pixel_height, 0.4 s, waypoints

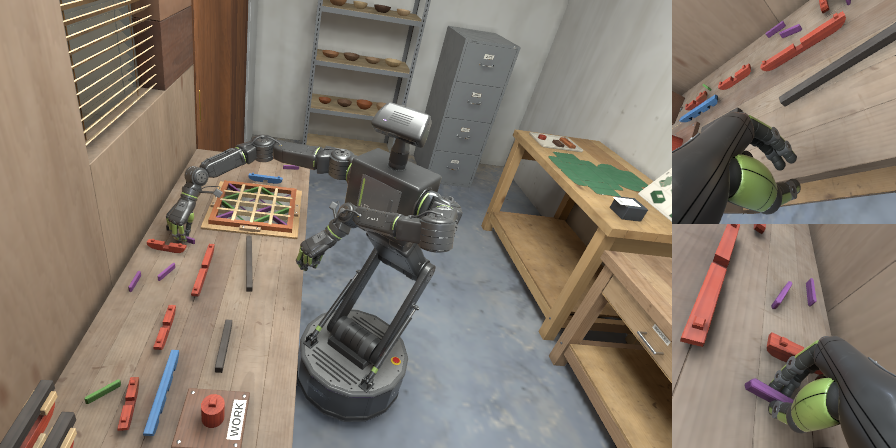R -410 964 1274, 0 100 1, -35 1 -94, 7, tips 15 35 125, 24 56 126, 7 57 126, -10 41 66, -21 39 60. L 45 890 1103, 1 100 0, 95 -1 32, 16, tips 15 -32 125, 24 -63 126, 6 -63 125, -10 -40 66, -21 -39 60. Base. Camera 984, 8 54 83, 99 -14 0

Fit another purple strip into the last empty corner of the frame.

R183234026500500500493t501509497i499496498m499497498r500500495l501501496 L309264094500500501501t500499500i500500500m500500500r499500500l500500500 B500500500
